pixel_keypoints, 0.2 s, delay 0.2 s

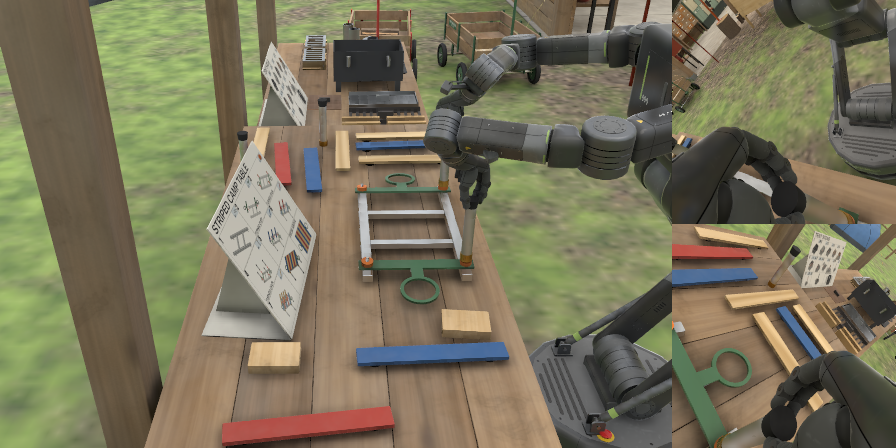R 302 -244 1821, 0 87 50, -49 -44 76, 23, tips 14 28 124, 24 66 125, 6 65 125, -10 43 56, -22 42 51. L 301 -52 1493, 3 86 52, -69 39 -61, 23, tips 15 -28 124, 24 -66 125, 7 -67 125, -10 -43 56, -22 -41 51. Base. Camera 1717, -1 -86 -51

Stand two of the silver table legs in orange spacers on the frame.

R613301500618367502601361498t500495500i500504500m500504500r500500500l500500500 L639391501632472495635457505t501503500i500496500m500497500r500500500l501501501
